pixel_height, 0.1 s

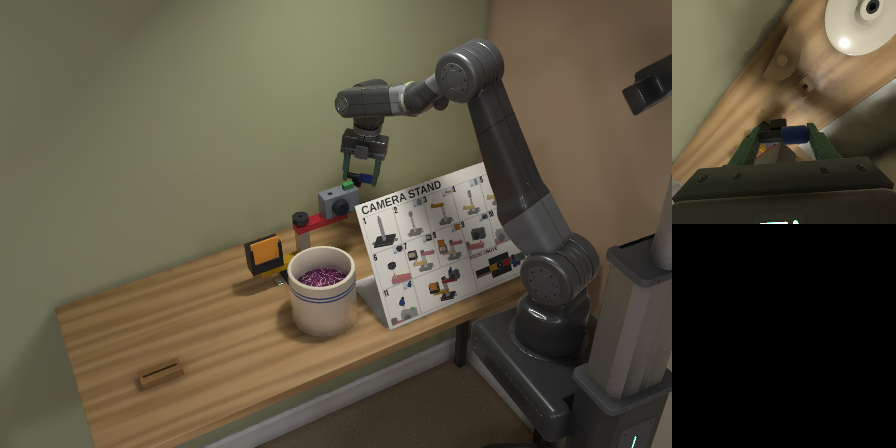R 11 990 1529, -15 99 -4, 96 14 -23, 64. Base. Camera 1191, -3 60 80, 100 5 0

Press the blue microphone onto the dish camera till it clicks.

R354169228499518503490 B500500500
